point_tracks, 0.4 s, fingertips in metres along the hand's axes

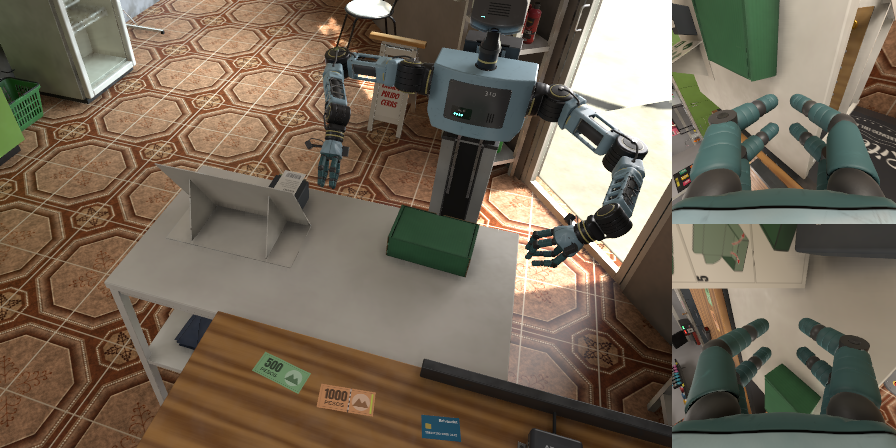R -29 -131 1654, -16 99 -1, 13 4 99, 30, tips 18 -23 131, 19 23 131, -19 23 131, -19 -23 131. L 542 83 1427, -66 42 62, 70 63 33, 11, tips 19 14 131, 19 -14 131, -19 -14 131, -19 14 131. Base. Camera 2022, 2 -73 -68
0: (332.0, 144.7, 1.655)
1: (324.7, 180.9, 1.629)
2: (327.1, 182.7, 1.678)
3 thumb: (0.018, -0.023, 0.131)
4 index: (0.019, 0.023, 0.131)
5 middle: (-0.019, 0.023, 0.131)
6 ring: (-0.019, -0.023, 0.131)
10: (573.6, 235.8, 1.352)
11: (535.5, 256.8, 1.432)
12: (528.9, 249.8, 1.422)
13 thumb: (0.019, 0.014, 0.131)
14 index: (0.019, -0.014, 0.131)
15 middle: (-0.019, -0.014, 0.131)
16 ring: (-0.019, 0.014, 0.131)
base: (0.000, 0.000, 0.000)

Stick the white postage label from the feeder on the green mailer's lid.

0: (332.8, 144.8, 1.654)
1: (325.5, 181.1, 1.628)
2: (327.7, 182.8, 1.677)
3 thumb: (0.018, -0.023, 0.132)
10: (574.5, 236.7, 1.352)
11: (536.4, 257.6, 1.432)
12: (529.6, 250.5, 1.421)
15 middle: (-0.019, -0.015, 0.131)
base: (-0.025, -0.037, -0.035)
